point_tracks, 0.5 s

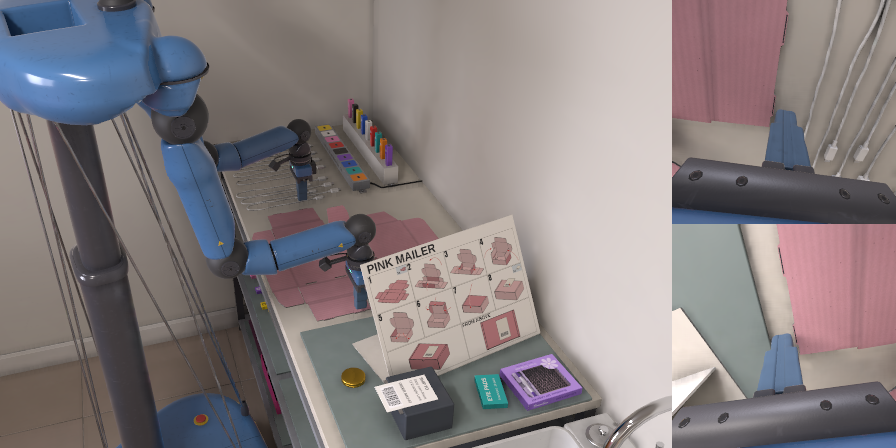R 62 201 1896, 2 84 54, -29 -52 81, 0. L -106 -88 2352, 2 84 54, -29 -51 81, 0. Base. Camera 1238, -2 -84 -54
0: (359.4, 263.8, 1.831)
1: (360.8, 304.4, 1.888)
2: (358.3, 299.7, 1.905)
10: (299.4, 161.2, 2.287)
11: (300.5, 193.5, 2.360)
12: (302.1, 196.5, 2.344)
base: (0.000, 0.000, 0.000)

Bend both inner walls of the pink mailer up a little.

0: (344.3, 277.3, 1.839)
1: (346.6, 317.4, 1.896)
2: (344.0, 312.6, 1.913)
10: (285.8, 173.2, 2.293)
11: (287.1, 205.1, 2.365)
12: (288.8, 208.2, 2.349)
